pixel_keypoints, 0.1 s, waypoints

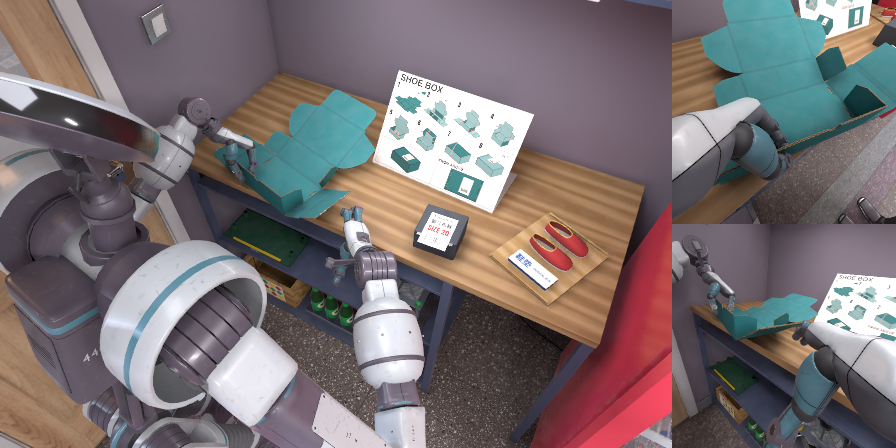R 10 67 1316, -34 34 88, 14 -90 40, 119, tips 21 -43 131, 30 158 131, 6 159 132. L -295 -153 1531, 10 95 30, -77 26 -58, 0, tips 24 -49 151, 29 -67 152, 6 -70 152. Base. Camera 1953, -6 -64 -77

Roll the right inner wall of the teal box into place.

R530503523496547516512484516t501501501i500499501m500499501 L403376504405433504411431504t501478491i500511495m500503499 B500500500
